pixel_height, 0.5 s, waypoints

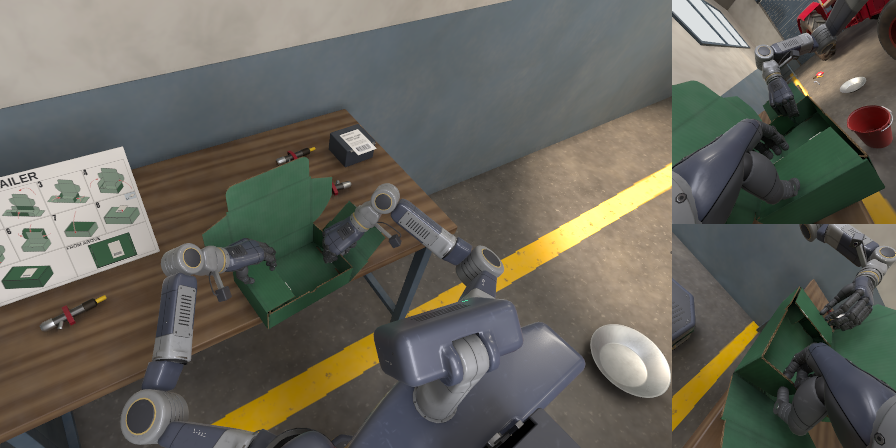R 93 1041 778, -13 98 16, -82 -1 -57, 0, tips 17 36 106, 20 50 107, 6 46 67, -10 41 58, -21 40 53. L -97 980 675, 26 95 20, -76 32 -57, 44, tips 15 -17 125, 21 -76 125, 4 -77 125, -13 -77 122, -28 -79 109. Base. Camera 1085, 7 75 65, 100 -9 0

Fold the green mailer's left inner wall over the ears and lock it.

R325253092508498512510t500491500i498513500m500500503r500500503l500500503 L260273097500500499509t500510500i500499500m500501499r500500500 B500500500
